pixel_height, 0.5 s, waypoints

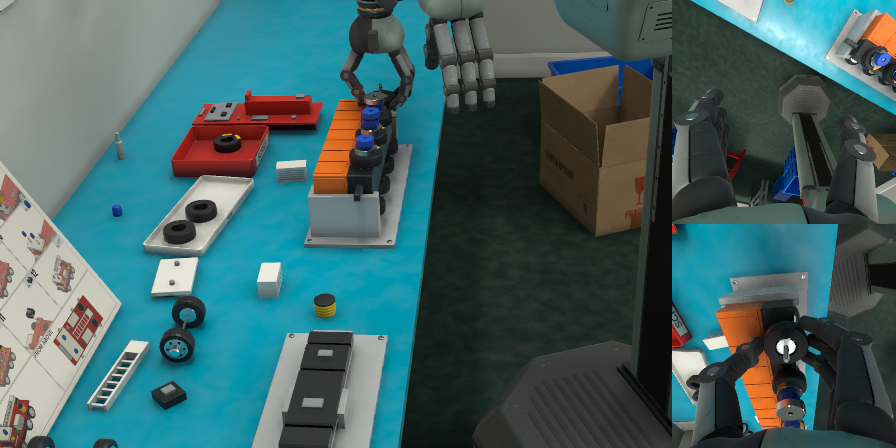R 27 678 1660, 0 100 0, 99 0 -14, 46, tips 0 -31 145, 23 25 146, 0 33 147, -23 26 146. L 112 490 1248, 0 100 0, -24 0 97, 126, tips 0 76 145, 23 -74 147, 0 -74 147, -23 -74 147. Base. Camera 808, -3 49 87, 100 7 0

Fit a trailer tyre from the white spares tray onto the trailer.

R379098125500500500547t500467503i500558495m500527502r500560494 L449076318 B500500500
